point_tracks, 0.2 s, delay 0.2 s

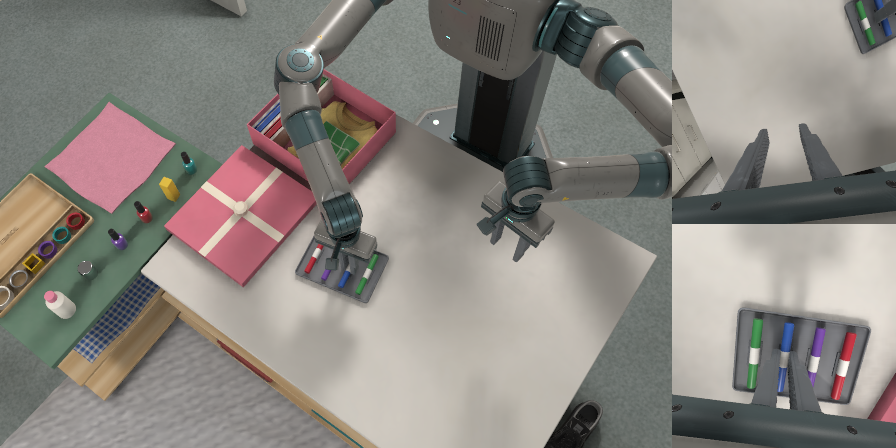R 32 98 1644, 8 45 89, -90 -35 26, 13. L 347 45 1427, 9 45 89, -71 -60 37, 46. Base. Camera 1527, -8 -45 -89
0: (345.3, 243.1, 1.538)
1: (355.3, 267.7, 1.640)
2: (342.6, 262.6, 1.649)
10: (514.7, 217.9, 1.320)
11: (493.5, 235.4, 1.439)
12: (519.5, 255.2, 1.414)
base: (0.000, 0.000, 0.000)

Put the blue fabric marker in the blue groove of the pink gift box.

0: (344.3, 236.9, 1.512)
1: (353.6, 262.1, 1.615)
2: (342.2, 257.5, 1.622)
10: (514.7, 217.9, 1.320)
11: (493.5, 235.3, 1.439)
12: (519.5, 255.2, 1.414)
